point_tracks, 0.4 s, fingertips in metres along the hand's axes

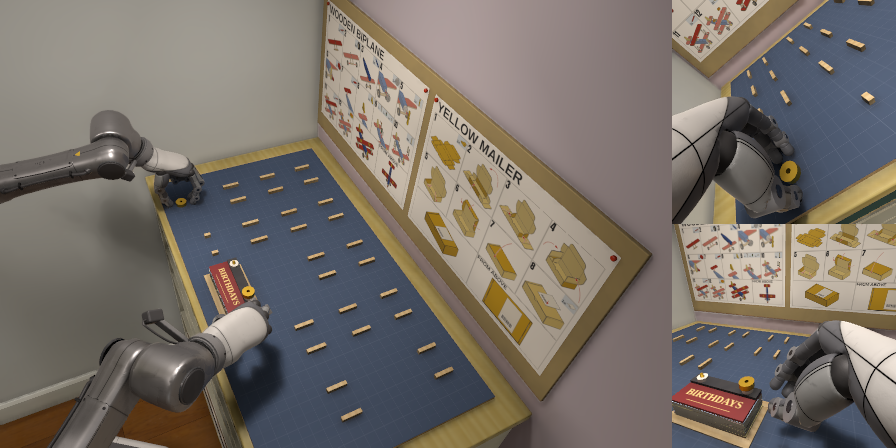R -167 164 916, -16 9 98, 88 -44 18, 8, tips 16 37 134, 25 61 136, 7 61 135, -11 43 71. L -367 -58 1222, -7 70 71, -89 27 -36, 35, tips 14 -25 134, 26 -76 136, 7 -76 135, -11 -44 72. Base. Camera 868, 7 -71 -70
0: (239.3, 321.7, 0.798)
1: (233.8, 319.0, 0.914)
2: (248.1, 311.6, 0.919)
3 thumb: (0.016, 0.037, 0.134)
4 index: (0.025, 0.061, 0.136)
5 middle: (0.007, 0.061, 0.135)
6 ring: (-0.011, 0.043, 0.071)
10: (172.1, 158.5, 1.137)
11: (168.1, 201.7, 1.212)
12: (191.4, 195.8, 1.232)
13 thumb: (0.014, -0.025, 0.134)
14 index: (0.026, -0.076, 0.136)
15 middle: (0.007, -0.076, 0.135)
16 ring: (-0.011, -0.044, 0.072)
base: (0.000, 0.000, 0.000)

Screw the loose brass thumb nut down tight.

0: (239.3, 321.6, 0.798)
1: (235.4, 318.1, 0.914)
2: (246.5, 312.4, 0.918)
3 thumb: (0.017, 0.040, 0.134)
4 index: (0.026, 0.060, 0.135)
5 middle: (0.007, 0.060, 0.135)
6 ring: (-0.011, 0.043, 0.072)
10: (172.0, 158.5, 1.137)
11: (170.3, 201.0, 1.214)
12: (189.1, 196.3, 1.230)
13 thumb: (0.015, -0.030, 0.134)
14 index: (0.026, -0.070, 0.136)
15 middle: (0.007, -0.071, 0.135)
